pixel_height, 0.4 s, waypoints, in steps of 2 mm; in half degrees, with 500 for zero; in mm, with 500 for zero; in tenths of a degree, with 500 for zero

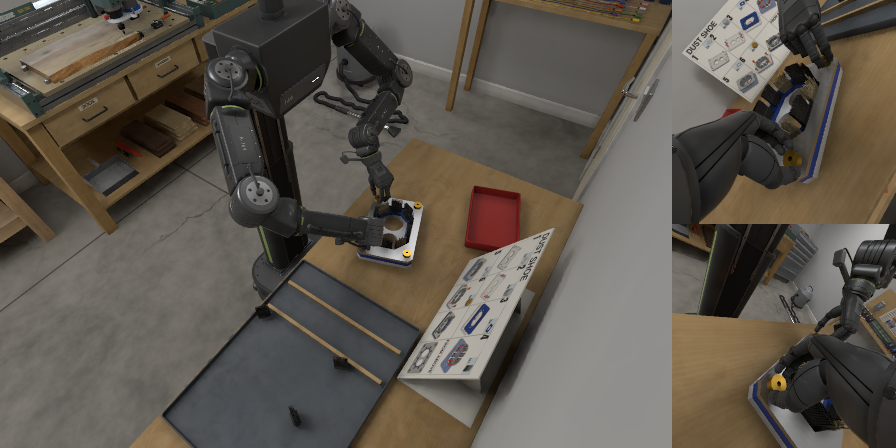R 31 964 710, 0 100 0, 0 0 100, 22, tips 11 21 104, 20 54 105, 6 57 106, -9 36 47, -18 35 43. L 87 965 894, 0 100 0, -57 0 82, 22, tips 13 -21 104, 20 -55 105, 5 -56 106, -8 -36 47, -19 -35 43. Base. Camera 1873, -4 78 63, 100 5 0

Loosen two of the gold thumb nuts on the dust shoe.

R362238462500577500509t501496500i500506500m500504500r501497504l500499504 L377192462500577500509t500504500i500494500m501495500r500501505l501502506 B500500500
